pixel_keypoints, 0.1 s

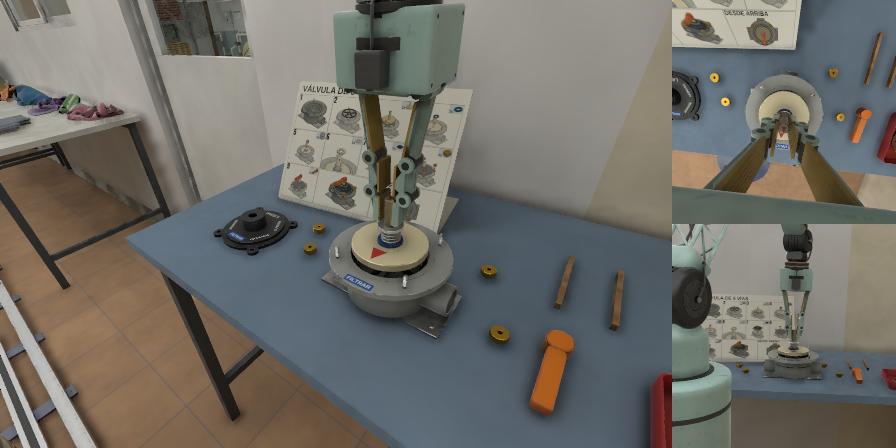R 80 -27 474, 6 84 54, 78 30 -55, 17. Base. Camera 406, -6 -84 -54

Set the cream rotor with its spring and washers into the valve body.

R556354508545472502562480511 B500500500
